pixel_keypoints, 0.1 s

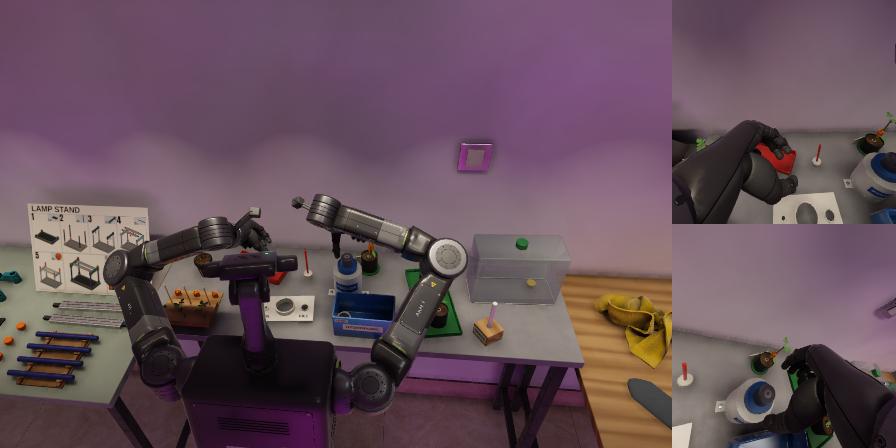R 30 58 1304, 5 76 64, 59 -54 60, 72, tips 15 3 125, 21 90 126, 4 90 125, -12 91 122, -27 92 108. L -193 62 1288, 53 57 63, 24 61 -75, 31, tips 15 -24 124, 23 -70 126, 6 -70 125, -10 -40 66, -21 -39 60. Base. Camera 1089, -5 -77 -64

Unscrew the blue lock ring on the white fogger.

R508481502500544504518519499t500502500i500498500m500497500r500497500l500497501 L402495500431543497429522502t500500500i500500499m500500500r500500500l500500500 B500500500
